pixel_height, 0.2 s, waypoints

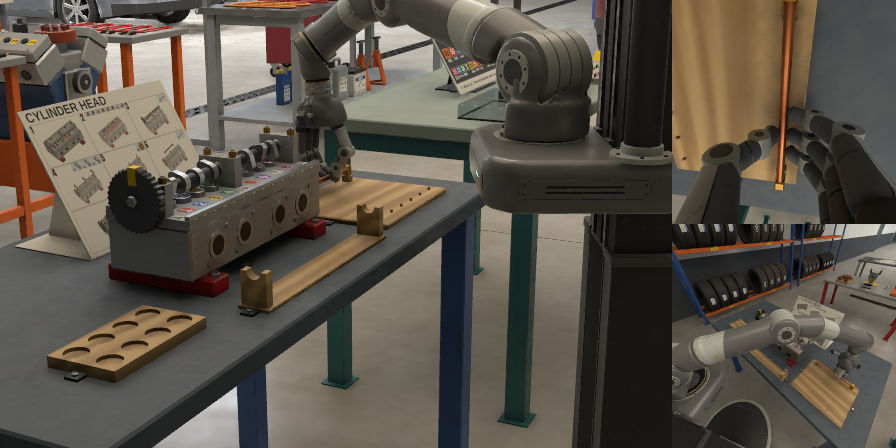R -26 560 2275, 9 99 -5, -88 11 46, 6, tips 0 -17 176, 30 12 178, 0 12 178, -30 12 178. Base. Camera 614, 0 29 96, 100 1 0

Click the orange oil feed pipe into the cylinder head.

R326170055500500500494t500519492i500490496m500490496r500489496 B500500500
